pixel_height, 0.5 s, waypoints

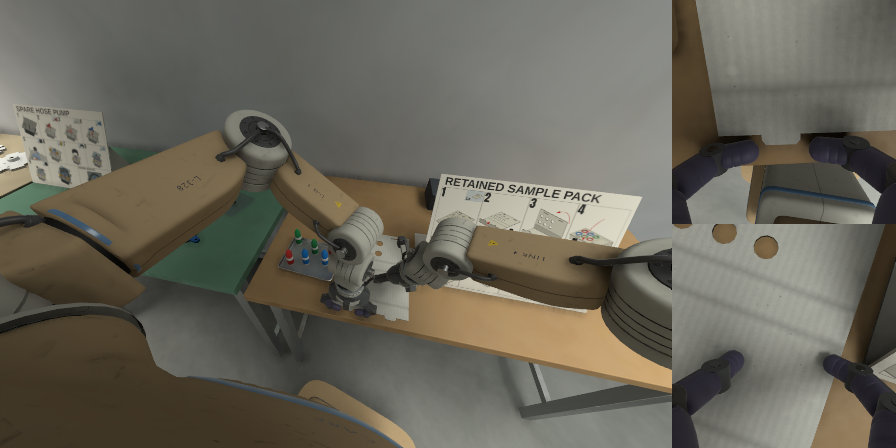R 162 555 332, -3 91 41, 100 0 8, 62, tips 0 -40 146, 0 39 146. L 30 575 249, 1 100 5, 97 0 -23, 34, tips 0 26 129, 0 -25 129. Base. Camera 572, 0 71 70, 100 0 0

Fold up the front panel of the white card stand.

R393280009499500500499t500501500i500500502 L347310000500500500496t500496502i500505502 B500500500
